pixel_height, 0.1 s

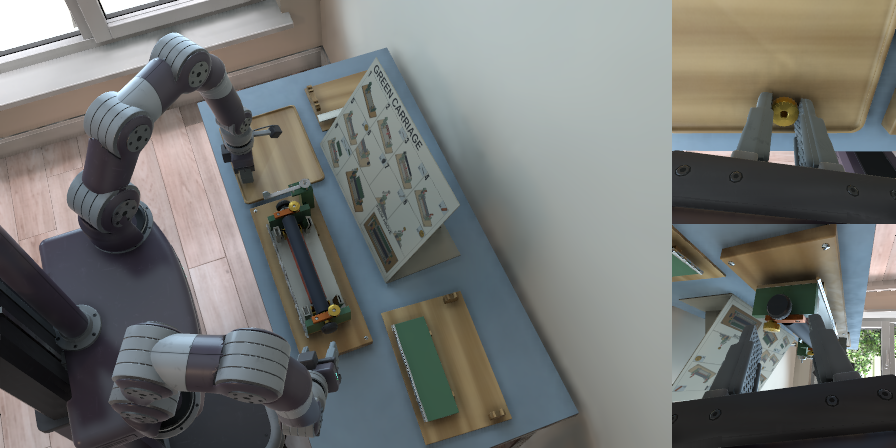R -63 1337 428, 11 69 72, -96 25 -9, 46. L -257 1455 930, -1 100 -1, 17 -1 -98, 24. Base. Camera 1474, -2 88 47, 100 2 0

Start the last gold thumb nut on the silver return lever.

R319352138 L245171026500500500476 B500500500
